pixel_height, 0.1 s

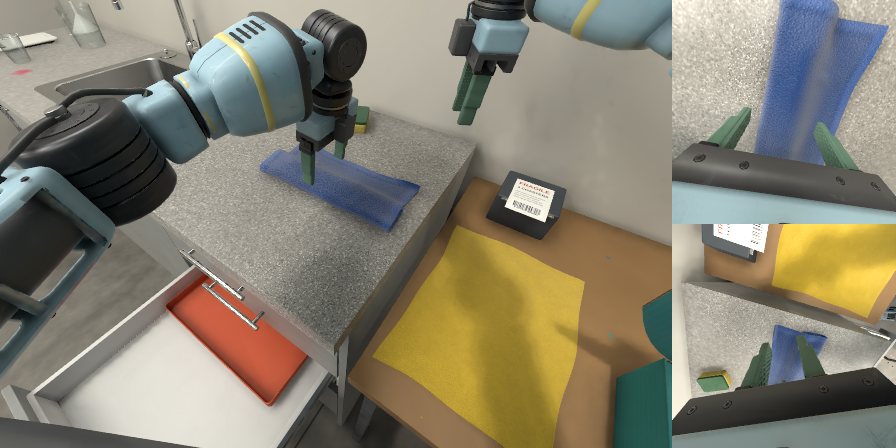R 198 204 432, -1 100 0, -12 0 -99, 36. L -21 328 462, -8 99 8, 58 -2 81, 88. Base. Head 7 47. Camera 831, 0 73 68, 100 0 0

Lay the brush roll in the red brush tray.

R463108627 L325173480500500502500 B500500500 E500501
